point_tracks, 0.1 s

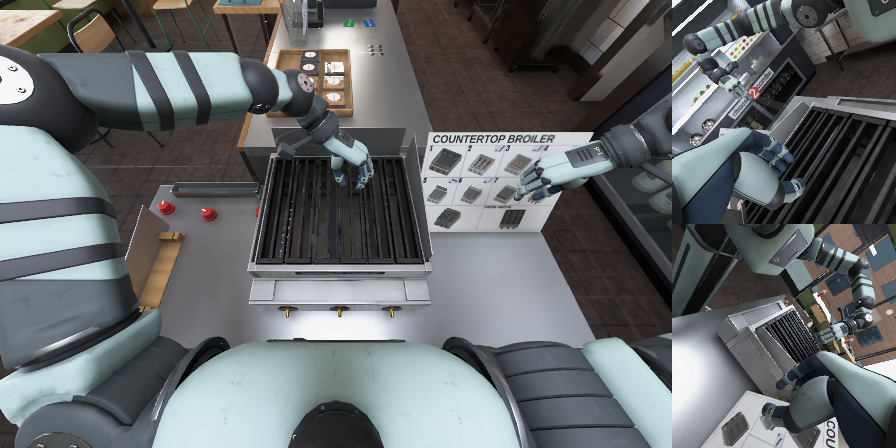R 374 -54 434, 0 41 91, -100 1 0, 13, tips 13 22 104, 13 57 106, 5 37 63, -8 34 55. L 33 -90 491, 7 59 80, -97 -15 19, 22, tips 13 -22 104, 18 -57 105, 3 -56 105, -10 -57 102. Base. Head 0 60. Camera 1388, 0 -49 -87
0: (592.9, 151.9, 0.324)
1: (536.2, 195.0, 0.434)
2: (519.5, 195.1, 0.434)
3: (0.013, 0.022, 0.104)
4: (0.013, 0.057, 0.106)
5: (0.005, 0.037, 0.063)
6: (-0.008, 0.034, 0.055)
10: (348.8, 131.8, 0.395)
11: (340.8, 180.9, 0.495)
12: (359.4, 183.0, 0.487)
13: (0.013, -0.022, 0.104)
14: (0.018, -0.057, 0.105)
15: (0.003, -0.056, 0.105)
16: (-0.010, -0.057, 0.102)
base: (0.000, 0.000, 0.000)
head: (0.002, 1.051)

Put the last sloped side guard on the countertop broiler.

0: (592.5, 151.7, 0.324)
1: (536.1, 194.9, 0.434)
2: (519.3, 195.0, 0.434)
6: (-0.008, 0.034, 0.056)
10: (318.1, 139.5, 0.396)
11: (315.7, 186.7, 0.497)
12: (334.1, 188.8, 0.490)
